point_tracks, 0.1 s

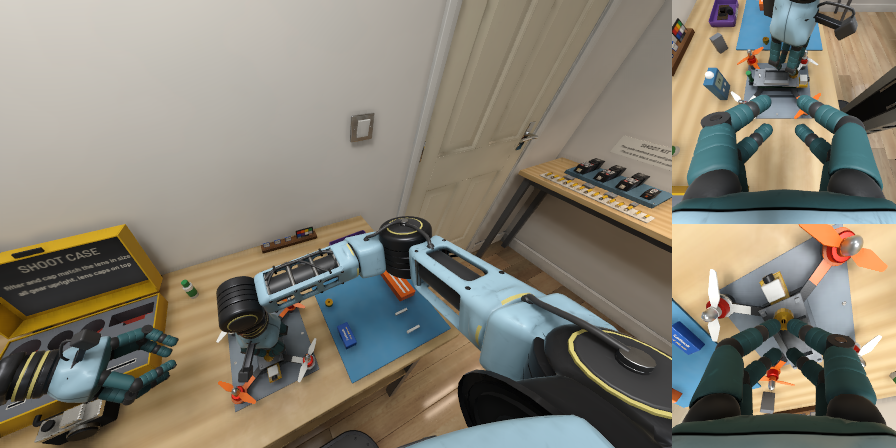R -159 282 528, -1 69 73, -100 0 -1, 6, tips 19 -11 131, 19 11 131, -19 10 131, -19 -11 131. L -319 252 417, 72 25 65, 41 61 -68, 26, tips 19 21 131, 19 -21 131, -19 -21 131, -19 21 131. Base. Camera 1455, 0 -75 -67
0: (254.6, 324.5, 0.440)
1: (273.1, 342.7, 0.528)
2: (262.2, 342.8, 0.527)
3: (0.019, -0.011, 0.131)
4: (0.019, 0.011, 0.131)
5: (-0.019, 0.010, 0.131)
6: (-0.019, -0.011, 0.131)
10: (67.4, 369.4, 0.339)
11: (162.2, 371.0, 0.402)
12: (165.0, 346.0, 0.433)
13: (0.019, 0.021, 0.131)
14: (0.019, -0.021, 0.131)
15: (-0.019, -0.021, 0.131)
16: (-0.019, 0.021, 0.131)
base: (0.000, 0.000, 0.000)

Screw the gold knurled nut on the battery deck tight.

0: (252.2, 324.9, 0.439)
1: (268.1, 340.6, 0.531)
2: (257.8, 347.5, 0.519)
3: (0.018, -0.011, 0.132)
4: (0.019, 0.012, 0.131)
5: (-0.019, 0.011, 0.131)
10: (67.1, 369.7, 0.339)
11: (162.1, 371.2, 0.402)
12: (164.9, 346.2, 0.433)
15: (-0.019, -0.022, 0.131)
16: (-0.019, 0.022, 0.131)
